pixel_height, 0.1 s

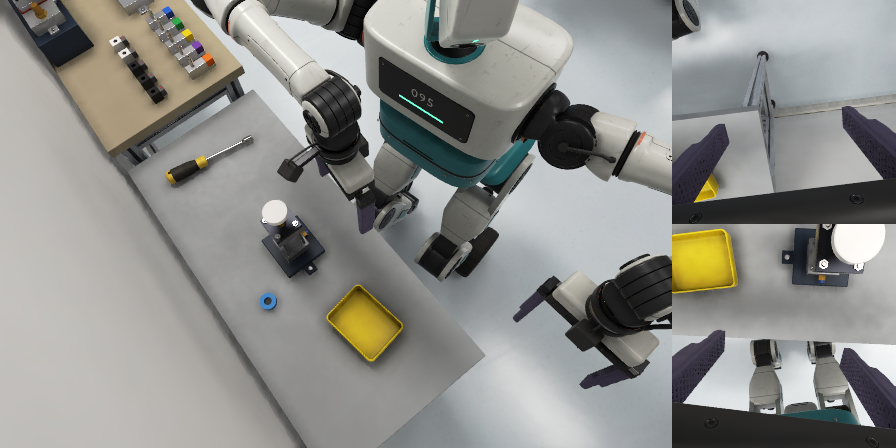R -50 746 353, -1 100 -2, -52 2 85, 128. L 286 791 92, -11 99 -13, 63 -4 -77, 126. Base. Camera 961, -8 92 37, 100 9 0

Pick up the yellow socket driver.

R335184211498538500500 L536350177483530513494 B500500500
